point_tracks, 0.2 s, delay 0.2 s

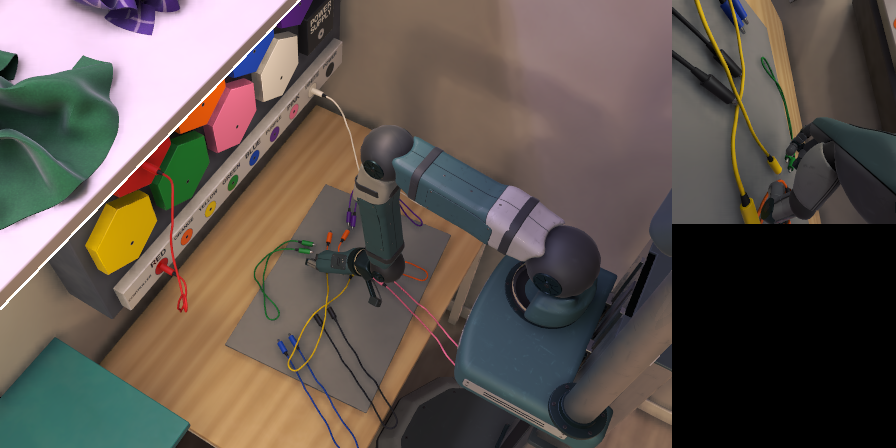R -13 99 1693, -5 5 100, -99 -15 -4, 27, tips 16 17 108, 16 75 108, 7 43 74. Base. Camera 1493, 1 -55 -83
0: (331.7, 263.6, 1.574)
1: (339.2, 264.7, 1.694)
2: (320.1, 262.0, 1.693)
3: (0.016, 0.017, 0.108)
4: (0.016, 0.075, 0.108)
5: (0.007, 0.043, 0.074)
base: (0.000, 0.000, 0.000)

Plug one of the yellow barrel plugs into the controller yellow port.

0: (327.6, 263.1, 1.580)
1: (334.7, 264.0, 1.700)
2: (320.3, 262.7, 1.700)
3: (0.017, 0.021, 0.106)
4: (0.017, 0.067, 0.107)
5: (0.007, 0.044, 0.073)
